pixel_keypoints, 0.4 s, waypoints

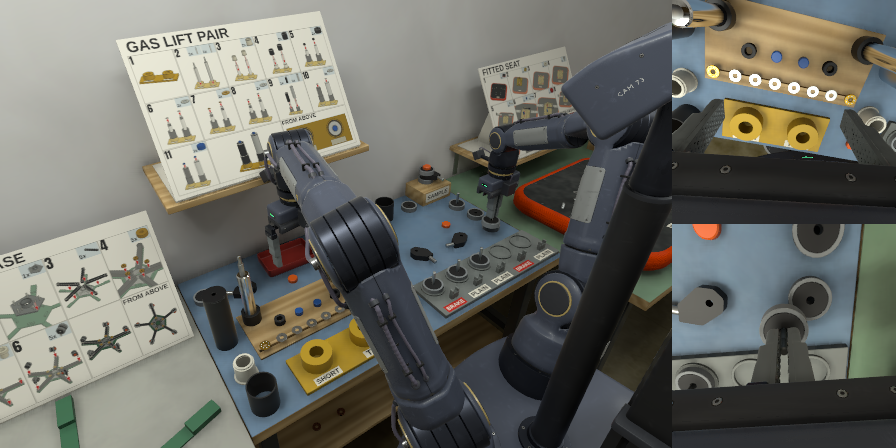R 440 -32 1204, 4 82 57, 84 -33 42, 7. L -72 50 896, 4 83 56, 77 -39 51, 110. Base. Camera 1507, -4 -82 -56

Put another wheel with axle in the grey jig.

R692440465680499468685496465 L460461500489516500439554500 B500500500
